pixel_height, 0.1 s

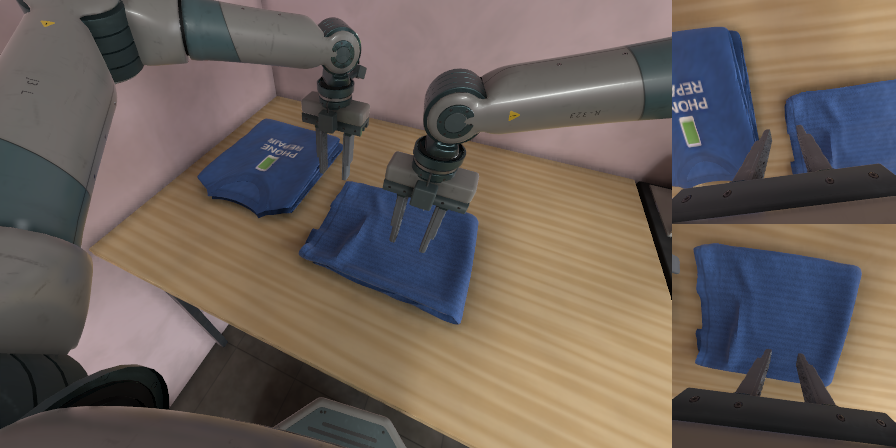R 139 436 325, -2 100 -4, 91 1 -42, 46. L -4 436 529, -1 100 -3, 91 0 -42, 46. Base. Head 15 50. Camera 528, 0 77 64, 100 0 0

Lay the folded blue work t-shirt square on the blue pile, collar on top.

R437236094497500500500 L336175094498500501500 B500500500
